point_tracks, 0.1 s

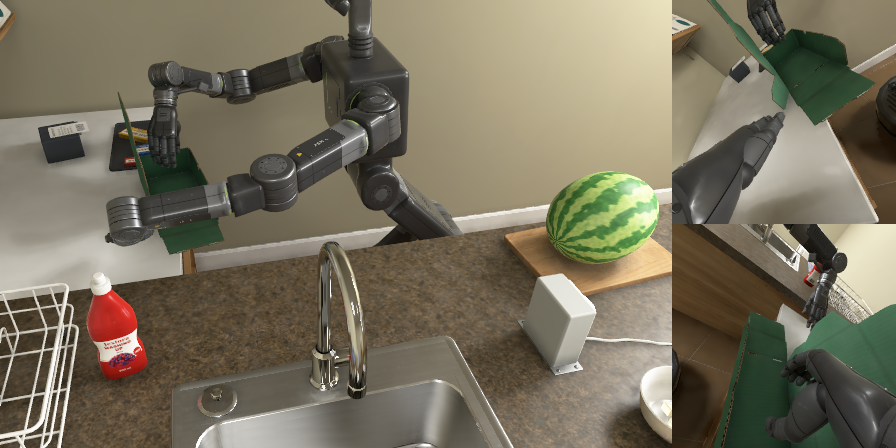R -452 -190 1582, -2 80 61, 2 61 -79, 60, tips 15 9 124, 21 84 125, 4 84 125, -12 85 122, -27 87 109. L -451 91 1308, -1 82 57, 45 51 -73, 30, tips 56 -104 75, 27 -143 97, 4 -153 102, -18 -145 97, -40 -123 85. Base. Camera 1740, 2 -81 -59
0: (166.4, 116.2, 1.509)
1: (176.2, 148.1, 1.614)
2: (170.4, 162.6, 1.550)
3: (0.015, 0.009, 0.124)
4: (0.021, 0.084, 0.125)
5: (0.004, 0.084, 0.125)
6: (-0.012, 0.085, 0.122)
7: (-0.027, 0.087, 0.109)
10: (130.3, 219.7, 1.240)
11: (142.5, 268.6, 1.290)
12: (138.1, 256.4, 1.326)
13: (0.056, -0.104, 0.075)
14: (0.027, -0.143, 0.097)
15: (0.004, -0.153, 0.102)
16: (-0.018, -0.145, 0.097)
17: (-0.040, -0.123, 0.085)
base: (0.000, 0.000, 0.000)

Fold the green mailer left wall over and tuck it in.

0: (166.5, 116.1, 1.510)
1: (176.3, 147.9, 1.614)
2: (170.5, 162.5, 1.550)
3: (0.015, 0.010, 0.124)
4: (0.021, 0.085, 0.125)
5: (0.004, 0.085, 0.125)
7: (-0.028, 0.086, 0.109)
10: (130.4, 219.6, 1.240)
11: (142.6, 268.5, 1.290)
12: (138.2, 256.4, 1.326)
13: (0.056, -0.103, 0.074)
14: (0.026, -0.143, 0.097)
base: (0.008, -0.003, -0.002)
